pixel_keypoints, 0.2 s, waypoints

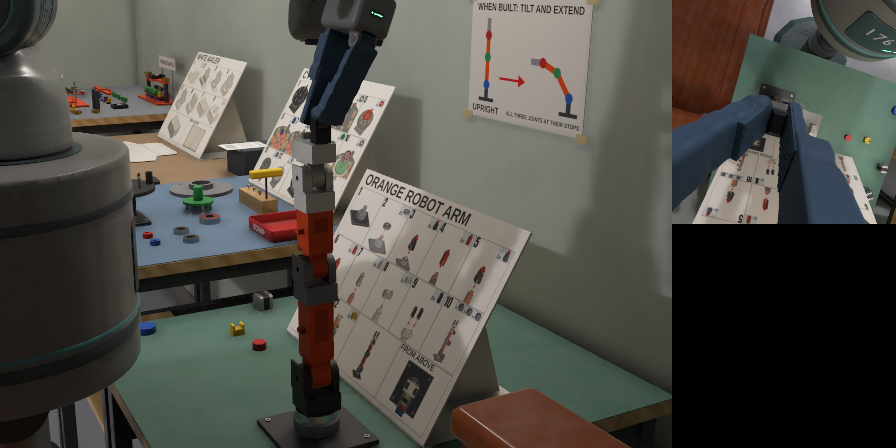R -21 -123 995, -30 95 10, -47 -24 85, 12. Base. Camera 567, 0 -96 -27

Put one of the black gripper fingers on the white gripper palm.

R511193502483344508475340498 B500500500
